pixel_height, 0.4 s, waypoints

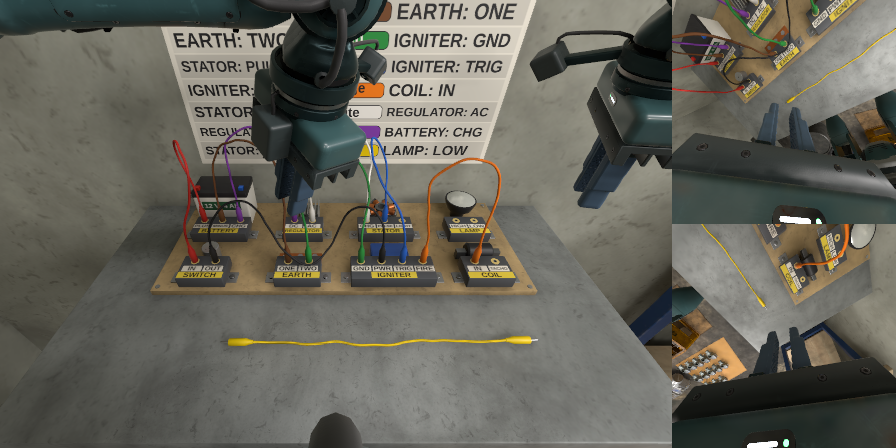R 289 204 303, 12 99 12, 30 -15 94, 17. L -51 208 295, -24 95 19, 57 30 -77, 17. Base. Head 0 40. Camera 469, 0 64 76, 100 0 0

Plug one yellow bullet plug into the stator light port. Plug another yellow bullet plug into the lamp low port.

R580238213486486461500 L231242211471527533500 B500500500
